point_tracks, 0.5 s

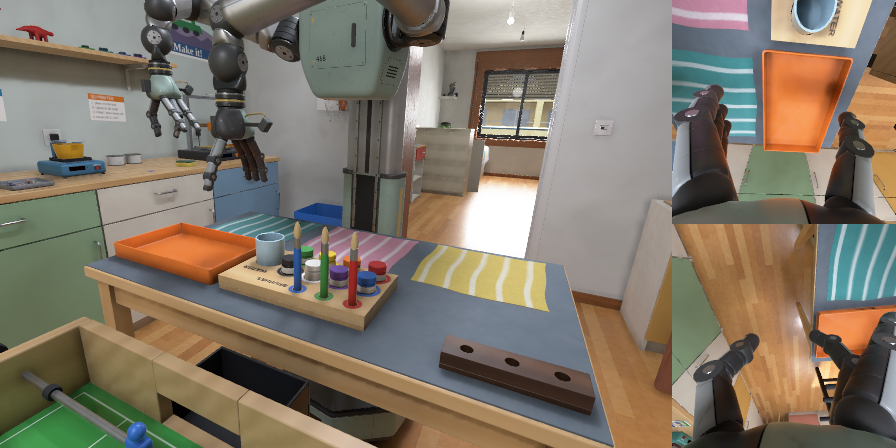R -480 -263 1003, -2 96 28, 88 15 -44, 59, tips 0 -39 145, 23 101 131, 0 37 147, -23 101 131. L -223 -100 776, -3 96 28, -45 24 -86, 126, tips 0 76 145, 23 -74 147, 0 -74 147, -23 -74 147. Base. Camera 318, 2 -96 -29
0: (160.9, 85.0, 0.970)
1: (156.6, 129.7, 1.020)
2: (175.3, 130.6, 0.986)
3: (0.000, -0.039, 0.145)
4: (0.023, 0.101, 0.131)
5: (0.000, 0.037, 0.147)
6: (-0.023, 0.101, 0.131)
10: (230.6, 120.7, 0.743)
11: (208.4, 182.1, 0.713)
12: (255.0, 173.7, 0.839)
13: (0.000, 0.076, 0.145)
14: (0.023, -0.074, 0.147)
15: (0.000, -0.074, 0.147)
16: (-0.023, -0.074, 0.147)
base: (0.000, 0.000, 0.000)

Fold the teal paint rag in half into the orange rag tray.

0: (161.0, 84.9, 0.969)
1: (149.0, 129.4, 1.035)
2: (183.7, 131.0, 0.970)
3: (0.000, -0.076, 0.145)
4: (0.023, 0.075, 0.146)
5: (0.000, 0.074, 0.147)
6: (-0.023, 0.075, 0.146)
10: (230.6, 120.7, 0.743)
11: (208.5, 182.1, 0.713)
12: (255.0, 173.7, 0.839)
14: (0.023, -0.074, 0.146)
15: (0.000, -0.074, 0.146)
